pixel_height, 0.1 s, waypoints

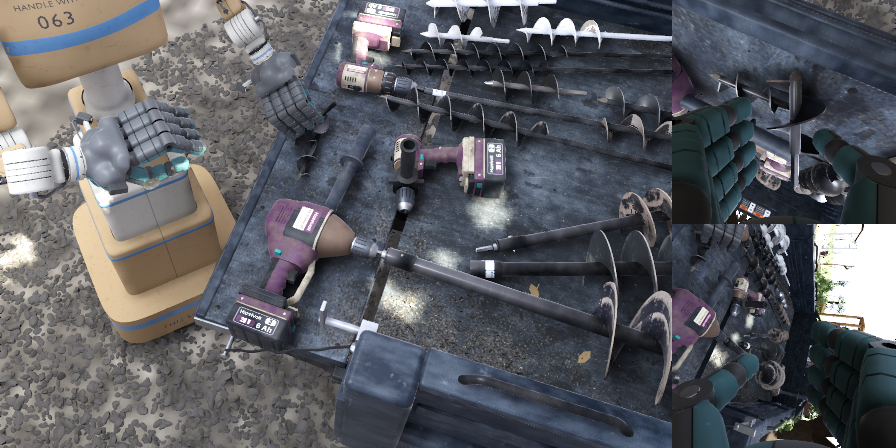R -261 1100 808, 85 32 42, 28 -95 16, 60, tips 0 -44 180, 43 41 184, 14 41 184, -14 41 184, -43 41 184. L -44 1488 1207, 56 72 -40, 14 39 91, 70, tips 0 49 180, 43 -47 184, 14 -47 184, -14 -47 184, -43 -47 184. Camera 1581, 2 86 51, 100 -2 0

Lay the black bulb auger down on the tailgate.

R179147480500500500501t500500500i500501500m500499500r500500500l500499500 L308117082501500500488t500489498i500505499m500505499r500505499l500505499
